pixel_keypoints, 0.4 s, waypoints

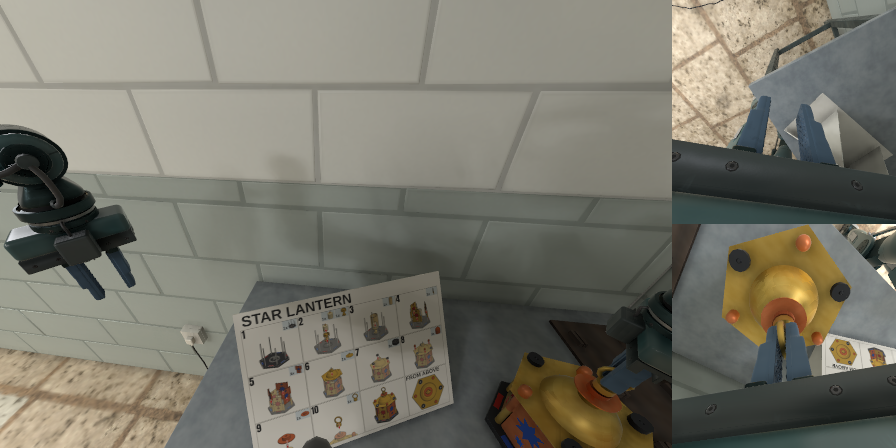R 414 231 346, -1 85 53, -73 36 -58, 6. L -361 98 377, -1 85 53, 74 -35 58, 28. Base. Camera 618, 0 -85 -53

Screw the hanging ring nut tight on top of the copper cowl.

R840649501756692552802763435 L235494500296578500258600500 B500500500
